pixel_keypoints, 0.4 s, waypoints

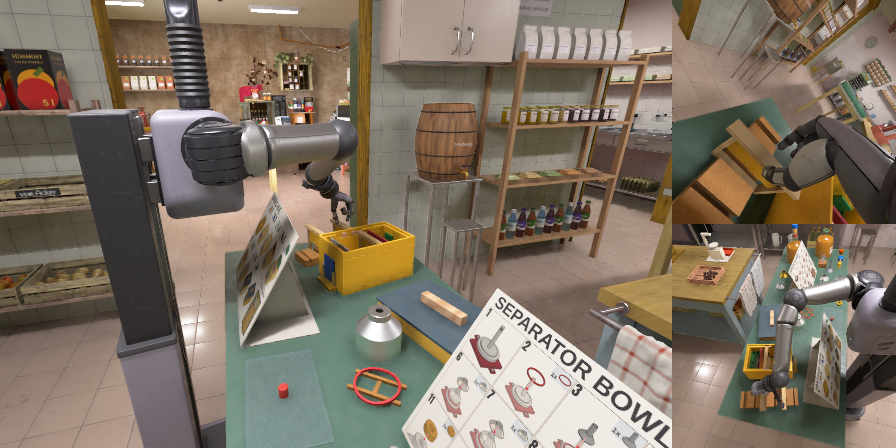R 22 -15 1200, 4 93 35, 85 -22 48, 16, tips 13 20 104, 13 60 105, 6 36 62, -8 34 55. Base. Camera 517, -1 -94 -34

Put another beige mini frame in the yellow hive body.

R504448504503499507509497502t500507500i500494500m500500499r500500499 B500500500
